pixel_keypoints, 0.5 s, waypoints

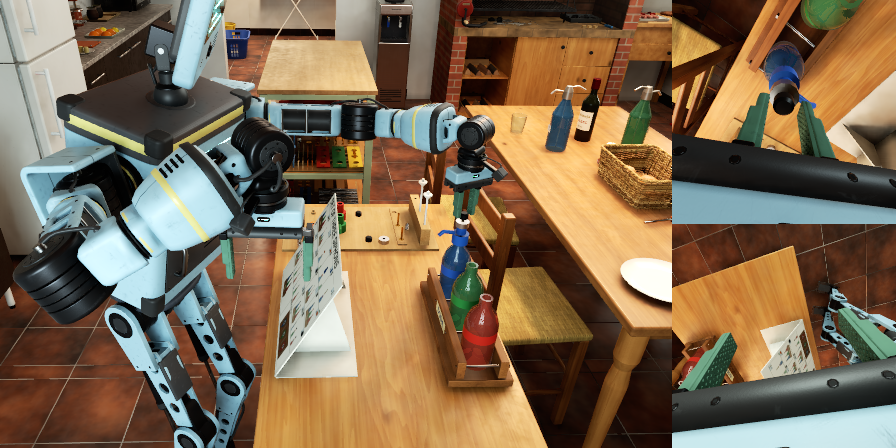R -106 74 856, -2 87 50, -100 -3 2, 110. L 322 -33 1364, -2 87 50, -91 20 -37, 32. Base. Camera 941, 2 -86 -50

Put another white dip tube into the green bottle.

R429468500 L624384538611453531626444539 B500500500
